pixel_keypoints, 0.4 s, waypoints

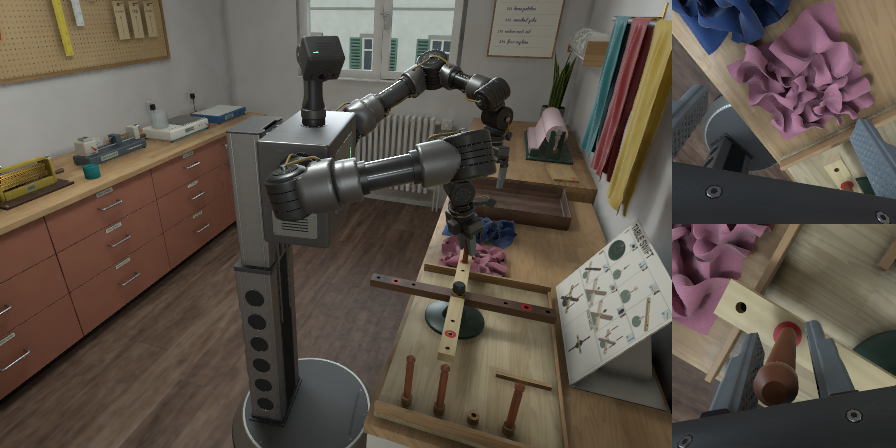R 389 71 1275, 27 80 53, 39 41 -82, 34. L 506 -152 1448, 0 89 45, 42 41 -81, 110. Base. Camera 789, 0 -89 -45

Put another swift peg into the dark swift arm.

R628446463627493466639505465 L654379500 B500500500
